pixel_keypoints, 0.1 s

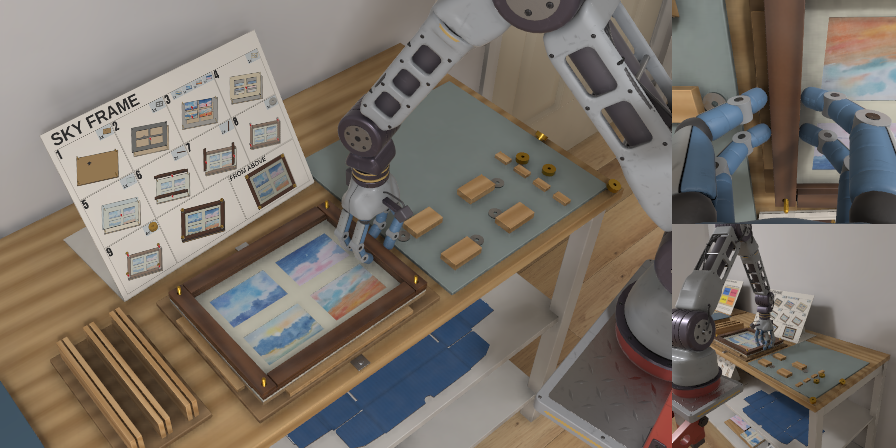R 59 33 1477, 3 72 69, -75 47 -46, 29, tips 19 -22 146, 18 23 146, -18 21 145, -18 -21 146. Base. Camera 1919, 0 -70 -72

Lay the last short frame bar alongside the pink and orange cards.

R533446498545514499522537497t500500500i500500500m500502500r500499500 B500500500
